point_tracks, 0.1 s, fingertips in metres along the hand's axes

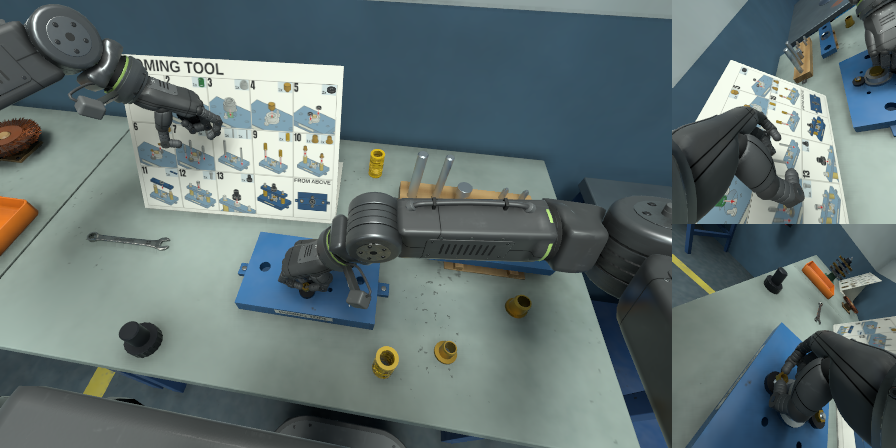R -51 108 538, 0 59 80, -99 -12 9, 4, tips 15 27 90, 15 49 92, 5 38 54, -8 35 48, -18 35 44. L -240 -137 545, 0 60 80, -92 31 -23, 26, tips 13 -13 91, 13 -66 92, 6 -37 63, -9 -34 56, -18 -33 50. Base. Head 9 53. Camera 546, 0 -60 -80
0: (298.4, 249.2, 0.441)
1: (311.6, 287.7, 0.537)
2: (298.0, 285.7, 0.539)
3 thumb: (0.015, 0.027, 0.090)
4 index: (0.015, 0.049, 0.092)
5 middle: (0.005, 0.038, 0.054)
6 ring: (-0.008, 0.035, 0.048)
7 little: (-0.018, 0.035, 0.044)
10: (165.1, 74.7, 0.448)
11: (181.3, 146.2, 0.539)
12: (208.6, 139.5, 0.550)
13 thumb: (0.013, -0.013, 0.091)
14 index: (0.013, -0.066, 0.092)
15 middle: (0.006, -0.037, 0.063)
16 ring: (-0.009, -0.034, 0.056)
17 little: (-0.018, -0.033, 0.050)
base: (0.000, 0.000, 0.000)
head: (0.164, 0.930)

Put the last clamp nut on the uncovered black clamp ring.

0: (298.9, 250.9, 0.445)
1: (310.9, 288.6, 0.541)
2: (299.3, 286.9, 0.542)
3 thumb: (0.016, 0.031, 0.089)
4 index: (0.016, 0.045, 0.089)
6 ring: (-0.009, 0.035, 0.048)
7 little: (-0.018, 0.035, 0.043)
10: (165.2, 74.7, 0.448)
11: (181.2, 146.2, 0.539)
12: (208.8, 139.4, 0.550)
14 index: (0.013, -0.065, 0.092)
15 middle: (0.006, -0.037, 0.062)
16 ring: (-0.009, -0.034, 0.055)
17 little: (-0.018, -0.033, 0.049)
